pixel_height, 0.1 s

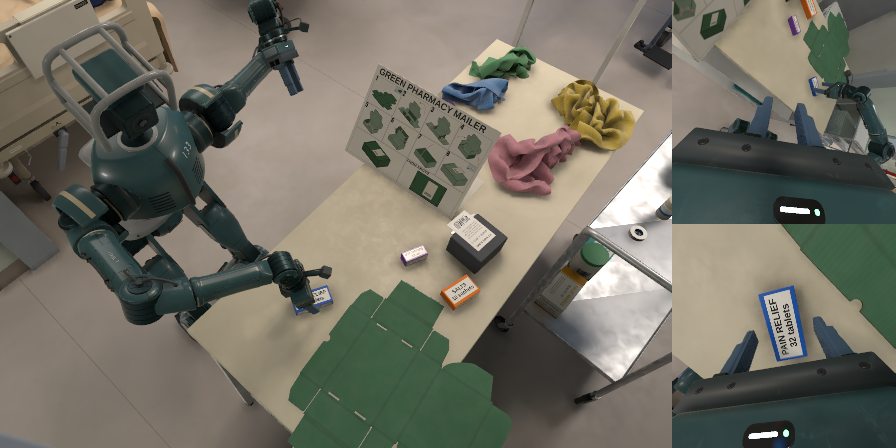R -68 1203 525, 26 96 9, 32 0 -95, 78. L -107 917 996, 38 72 -58, -30 -50 -81, 32. Base. Camera 1248, 0 85 53, 100 0 0

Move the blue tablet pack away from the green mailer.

R309298024 L295088331 B500500500
